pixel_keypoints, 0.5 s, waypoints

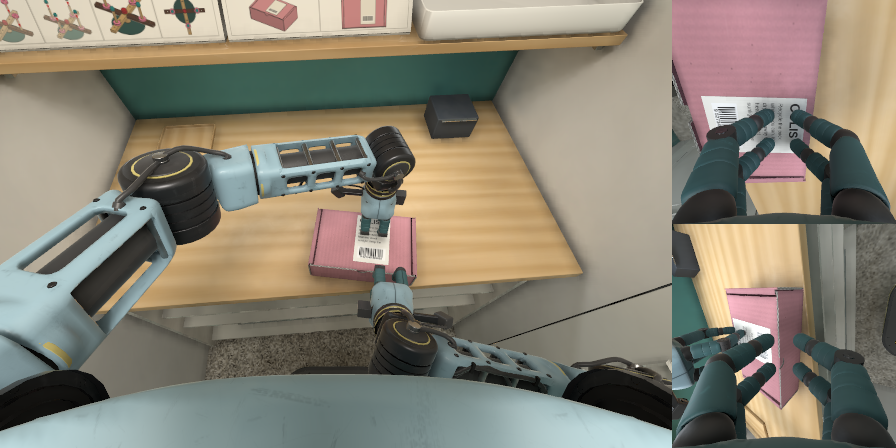R 95 119 564, 8 -17 98, -9 98 18, 19, tips 19 -17 131, 19 17 131, -19 18 131, -19 -17 131. L 83 -4 655, 0 47 88, 11 -88 47, 17, tips 19 15 131, 19 -18 133, -19 -18 133, -19 15 131. Base. Head 0 60. Camera 647, 0 -50 -86

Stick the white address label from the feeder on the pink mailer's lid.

R559643490553584495550617493t500500500i500500500m500500500r500500500 L543458478536495480535512484t500500500i500502498m500503498r500500500 B500500500
